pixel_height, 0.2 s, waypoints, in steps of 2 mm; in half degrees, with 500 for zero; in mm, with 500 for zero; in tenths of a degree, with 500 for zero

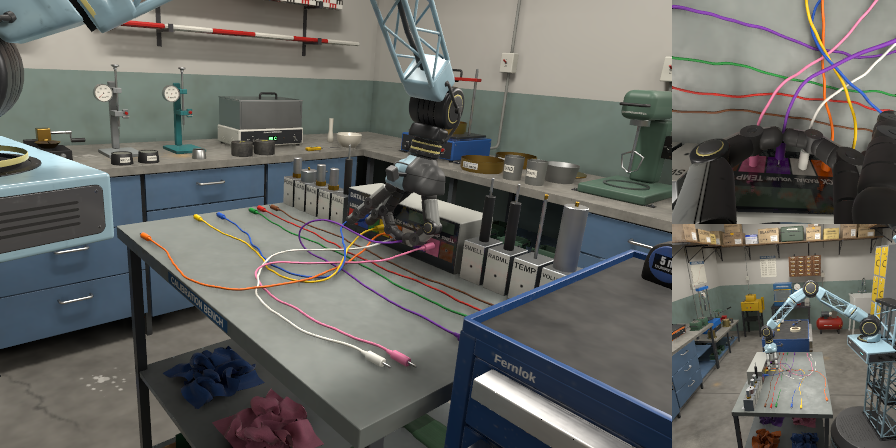R 154 338 1007, -16 98 -8, -68 -6 73, 0, tips 0 -14 158, 30 121 161, 0 9 160, -30 118 162. Base. Camera 1242, 2 29 96, 100 -6 0

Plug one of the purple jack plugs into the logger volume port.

R402242449500500500501t500501499i500500500m500498499r500500500 B500500500
